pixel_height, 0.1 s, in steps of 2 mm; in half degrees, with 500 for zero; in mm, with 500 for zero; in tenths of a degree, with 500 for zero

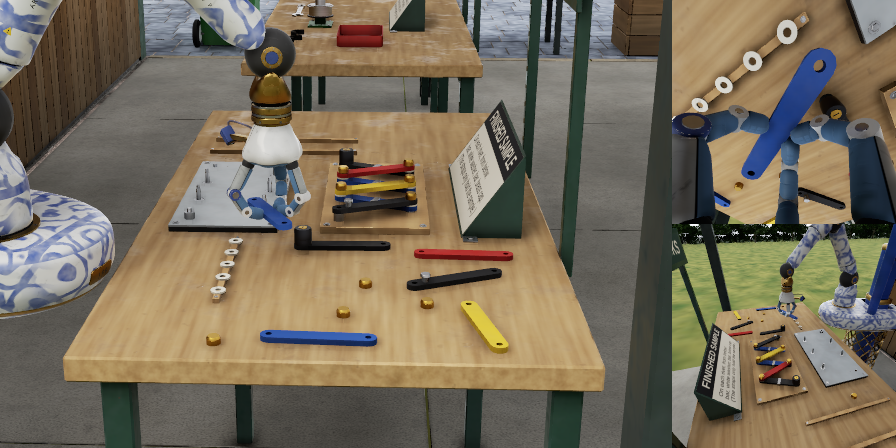R -95 562 1612, 0 100 -1, 93 0 38, 18, tips 0 -24 131, 9 11 128, -6 11 129. Base. Camera 1491, 0 34 94, 100 0 0

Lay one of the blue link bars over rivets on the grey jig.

R264203467501481500485t500512494i497492496m503491495
